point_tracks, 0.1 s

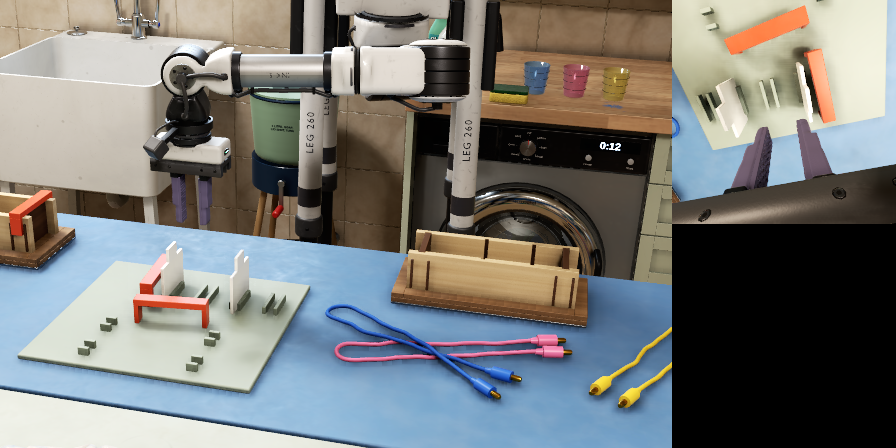R -218 -14 1491, -2 92 40, -97 -11 20, 27. Base. Camera 721, 2 -92 -39
0: (188.9, 138.5, 1.444)
1: (206.7, 215.1, 1.486)
2: (177.6, 211.9, 1.496)
base: (0.000, 0.000, 0.000)

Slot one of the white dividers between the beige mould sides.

0: (167.8, 146.7, 1.444)
1: (185.7, 223.3, 1.487)
2: (156.7, 219.8, 1.496)
